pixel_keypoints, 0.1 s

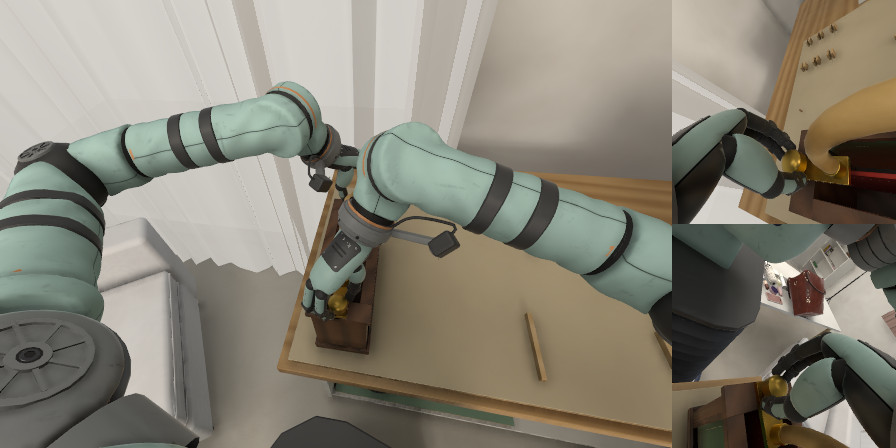R 3 105 406, 6 65 76, -84 44 -32, 23, tips 13 21 104, 20 57 106, 6 57 106. L 37 -52 537, 7 65 76, -84 45 -31, 23, tips 13 -22 104, 20 -57 105, 5 -57 105. Base. Head 27 42. Camera 547, -7 -65 -76

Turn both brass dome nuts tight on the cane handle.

R495539498509609493493623508t500505500i500493499m500494499 L518369501512462503528450498t500497500i500505500m500504500 B500500500 E499500
